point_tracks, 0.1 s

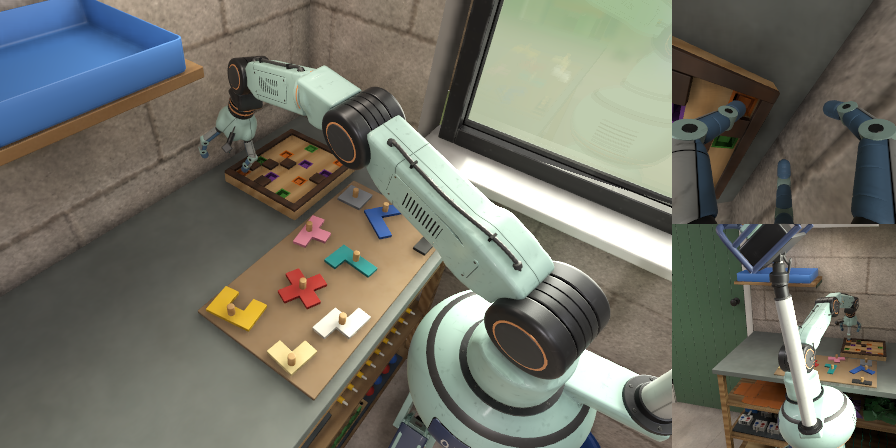R -265 -178 1130, -36 50 79, -73 -68 10, 98, tips 0 -56 147, 50 29 147, -49 28 147. Base. Camera 737, 7 -72 -69
0: (237.4, 118.0, 1.035)
1: (244.8, 166.9, 1.124)
2: (211.3, 135.3, 1.135)
3: (0.000, -0.056, 0.147)
4: (0.050, 0.029, 0.147)
5: (-0.049, 0.028, 0.147)
base: (0.000, 0.000, 0.000)

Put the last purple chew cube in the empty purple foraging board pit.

0: (244.9, 120.6, 1.024)
1: (251.8, 169.8, 1.112)
2: (217.8, 137.8, 1.124)
3: (0.000, -0.057, 0.147)
4: (0.049, 0.029, 0.147)
5: (-0.050, 0.028, 0.147)
